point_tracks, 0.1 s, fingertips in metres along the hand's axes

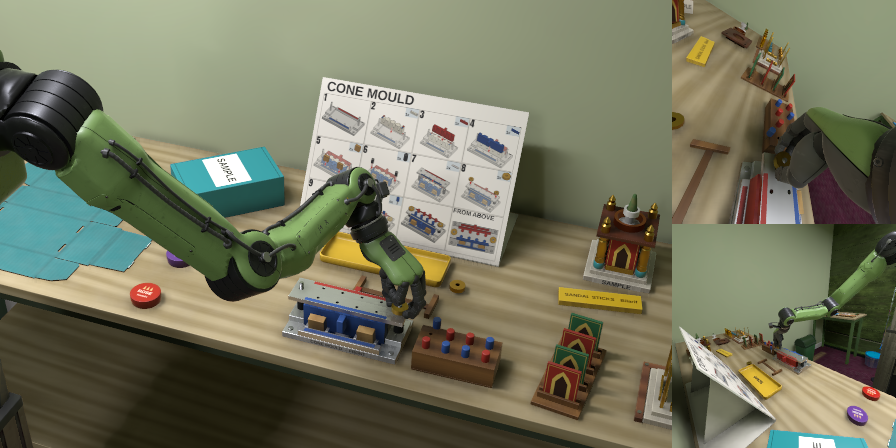R 112 137 1720, 0 82 58, 75 38 -54, 19, tips 11 30 124, 25 61 125, 6 67 126, -10 42 56. Base. Camera 1180, 1 -82 -57
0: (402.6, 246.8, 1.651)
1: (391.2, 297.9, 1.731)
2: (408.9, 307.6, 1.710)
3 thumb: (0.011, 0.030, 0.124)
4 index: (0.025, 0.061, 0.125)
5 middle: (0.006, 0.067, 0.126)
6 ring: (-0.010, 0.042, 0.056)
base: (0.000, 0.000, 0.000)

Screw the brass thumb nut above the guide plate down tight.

0: (402.8, 247.0, 1.649)
1: (395.0, 299.2, 1.727)
2: (404.2, 306.1, 1.712)
3 thumb: (0.020, 0.061, 0.111)
4 index: (0.022, 0.048, 0.120)
5 middle: (0.005, 0.050, 0.119)
6 ring: (-0.010, 0.043, 0.056)
